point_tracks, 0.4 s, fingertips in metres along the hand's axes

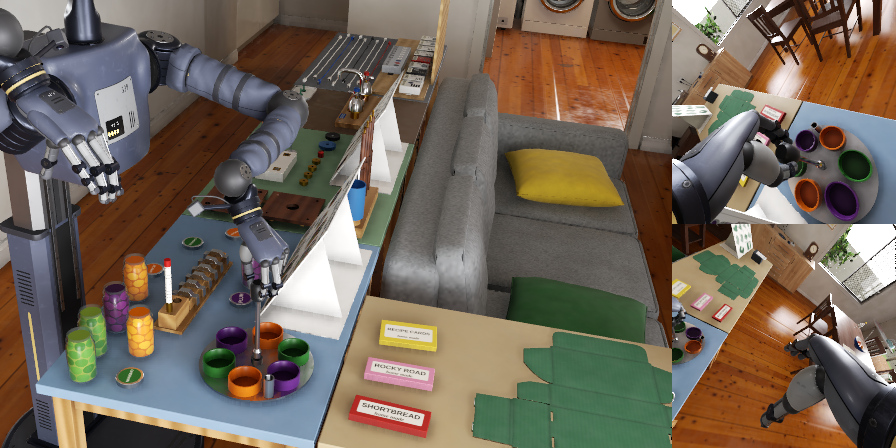R -363 -62 1109, -7 88 48, 93 23 -29, 96, tips 15 -12 123, 21 106 124, 4 106 125, -13 107 122, -28 104 102. L -150 127 1525, -7 87 48, -69 -39 61, 25, tips 16 -24 124, 24 -64 126, 6 -64 125, -10 -40 61, -21 -39 55. Base. Camera 1034, 7 -88 -48
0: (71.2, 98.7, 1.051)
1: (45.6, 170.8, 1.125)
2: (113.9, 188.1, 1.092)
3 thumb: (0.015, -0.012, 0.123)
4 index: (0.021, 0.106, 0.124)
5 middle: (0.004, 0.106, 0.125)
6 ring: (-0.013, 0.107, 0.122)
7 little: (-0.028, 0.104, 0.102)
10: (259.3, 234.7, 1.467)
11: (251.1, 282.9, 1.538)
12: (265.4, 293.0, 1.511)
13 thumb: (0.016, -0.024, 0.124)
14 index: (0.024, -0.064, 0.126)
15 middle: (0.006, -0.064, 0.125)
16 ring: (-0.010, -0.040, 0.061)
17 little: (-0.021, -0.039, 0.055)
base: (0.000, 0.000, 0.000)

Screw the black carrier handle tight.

0: (71.2, 98.8, 1.052)
1: (45.5, 170.9, 1.125)
2: (113.8, 188.2, 1.092)
10: (259.5, 234.3, 1.468)
11: (258.1, 283.5, 1.539)
12: (257.8, 291.9, 1.513)
13 thumb: (0.016, -0.038, 0.121)
14 index: (0.023, -0.055, 0.123)
15 middle: (0.006, -0.057, 0.123)
16 ring: (-0.010, -0.041, 0.058)
17 little: (-0.021, -0.040, 0.053)
